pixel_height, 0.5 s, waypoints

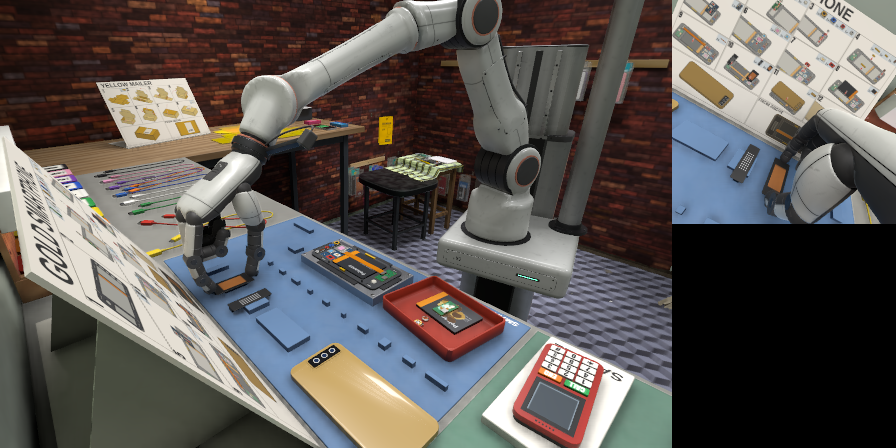R -177 318 513, 7 99 -10, -77 -1 -64, 31, tips 22 30 176, 22 103 178, 9 62 106, -14 57 94, -30 55 85. Base. Camera 344, 0 41 91, 100 1 0

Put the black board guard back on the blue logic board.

R229273025500500500489t500507501i500491500m499500500r500500500l500501499 B500500500
